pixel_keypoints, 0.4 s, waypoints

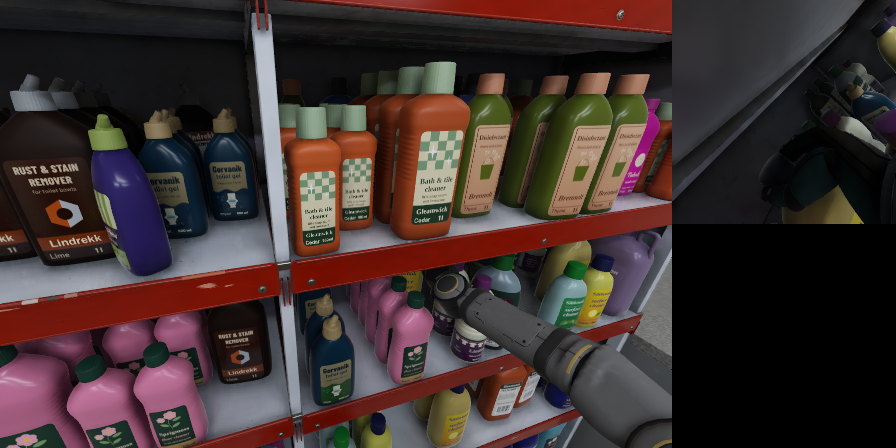R 178 24 699, -64 -38 67, 76 -21 61, 31, tips 12 16 104, 20 58 105, 5 60 106. Base. Head -7 24. Camera 1593, 0 -91 -41

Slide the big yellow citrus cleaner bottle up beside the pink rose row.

R615551500566520506575515494t506533488i499485495m500483494 B500500500 E501500
